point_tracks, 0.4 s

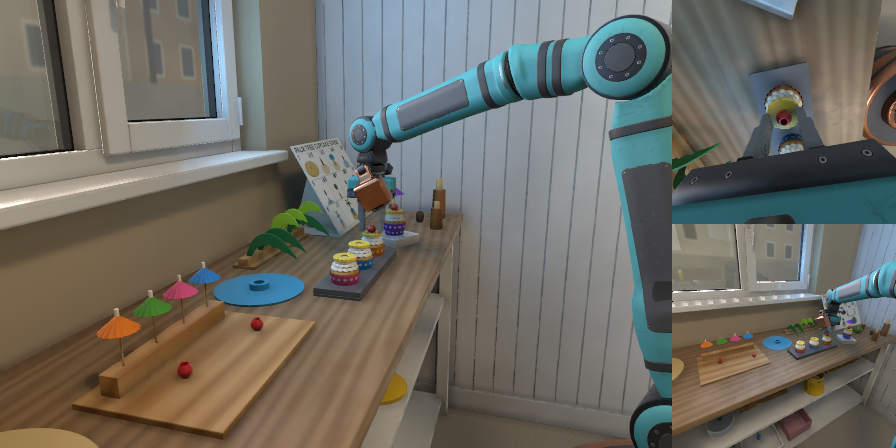R 87 6 1220, 2 97 22, 95 5 -30, 34. Camera 373, -2 -97 -23
0: (370.6, 176.8, 1.194)
1: (359.9, 224.9, 1.229)
2: (381.5, 226.1, 1.212)

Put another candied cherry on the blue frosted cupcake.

0: (367.8, 166.5, 1.174)
1: (356.9, 215.8, 1.209)
2: (378.8, 216.9, 1.193)
